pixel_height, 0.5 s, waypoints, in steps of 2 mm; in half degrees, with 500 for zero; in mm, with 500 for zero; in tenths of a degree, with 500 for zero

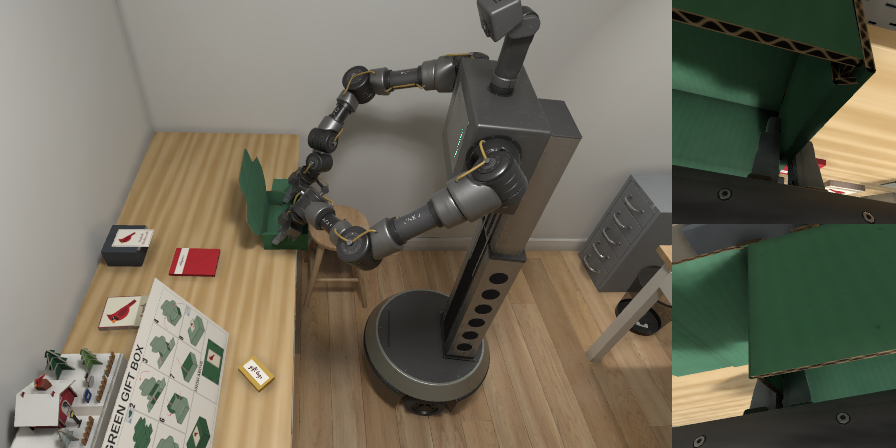R -125 1139 1252, -57 82 -2, 4 0 -100, 2. L -142 1123 1031, -57 82 -3, 4 -1 -100, 9. Base. Camera 1976, 4 71 70, 100 -5 0

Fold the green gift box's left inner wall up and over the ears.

R286196419501499500540 L275239425500499500496 B500500500
